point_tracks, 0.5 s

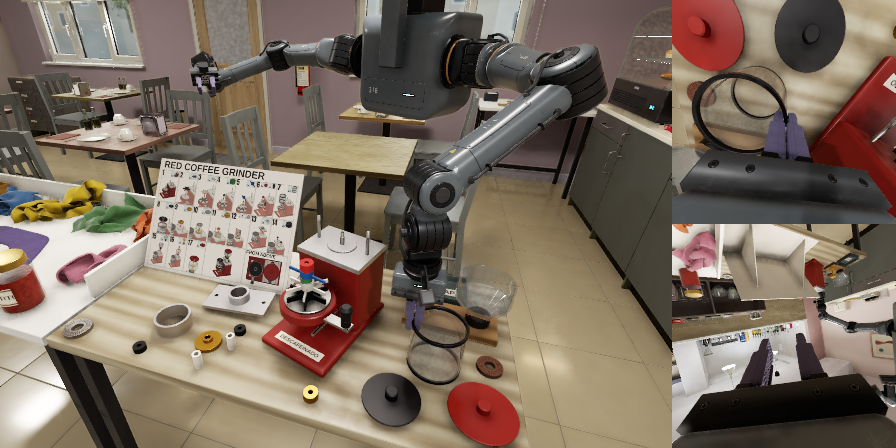R -455 -475 1255, 30 72 -62, 95 -15 29, 34. L 155 195 711, -1 88 47, -96 -14 26, 6. Base. Camera 1344, 1 -88 -47
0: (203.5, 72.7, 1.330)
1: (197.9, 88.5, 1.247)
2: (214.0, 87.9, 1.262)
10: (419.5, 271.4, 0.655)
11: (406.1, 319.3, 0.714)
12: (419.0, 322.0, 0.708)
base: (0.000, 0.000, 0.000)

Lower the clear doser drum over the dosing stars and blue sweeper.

0: (203.6, 72.8, 1.330)
1: (198.0, 88.6, 1.247)
2: (214.1, 87.9, 1.263)
10: (421.1, 261.7, 0.645)
11: (407.1, 311.1, 0.704)
12: (420.1, 313.8, 0.698)
